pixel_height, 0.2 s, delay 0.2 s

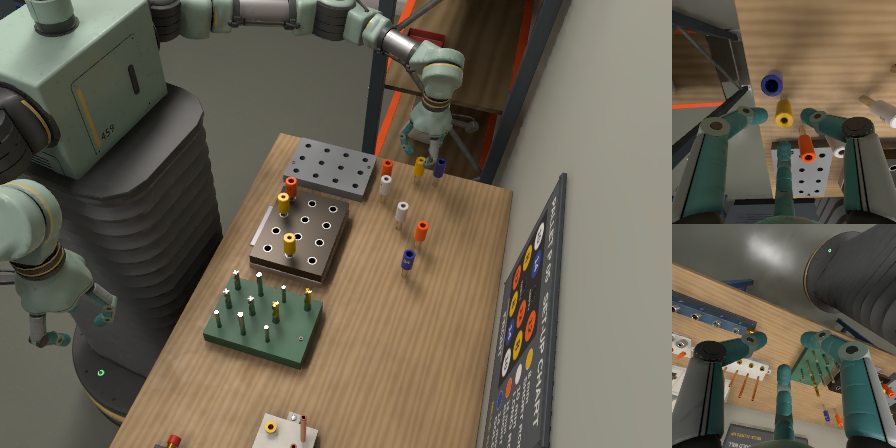R -340 760 410, 0 100 0, 41 0 91, 45, tips 0 -31 146, 26 15 146, -26 15 146. L 251 936 963, 0 100 0, 17 0 -99, 44, tips 0 30 146, 26 -15 146, -26 -15 147. Base. Camera 1041, 4 78 62, 100 -5 0

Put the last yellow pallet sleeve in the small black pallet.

R077320280500500500501t500500500i500500500m500500500 L421157090500500500492t500496500i496502500m504502500 B500500500
